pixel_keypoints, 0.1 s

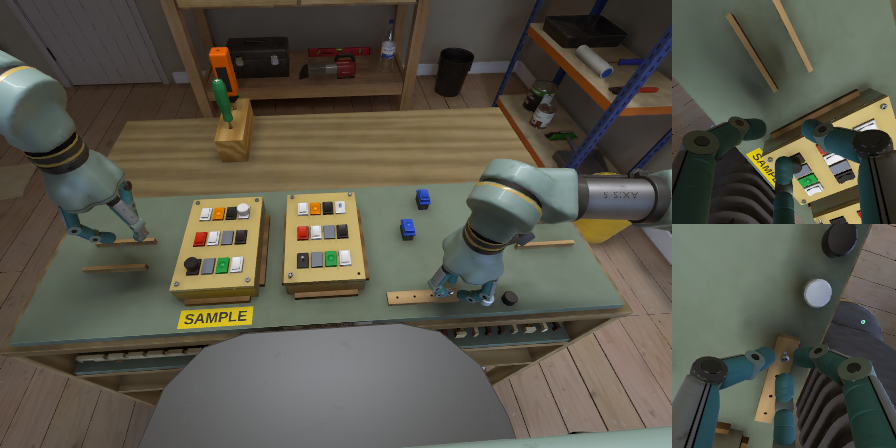R 209 112 573, 0 61 79, -19 77 -60, 20, tips 0 -18 147, 16 9 147, -15 9 147. L -352 7 537, 0 61 79, -6 -79 61, 37, tips 0 27 146, 23 -14 147, -23 -14 147. Base. Head -4 52. Camera 578, 0 -61 -79

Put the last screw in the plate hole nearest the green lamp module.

R635543518613584512614610518t500500500i500499500m500500500 L245427500296487498285524503t500500500i499500500m500500500 B500500500
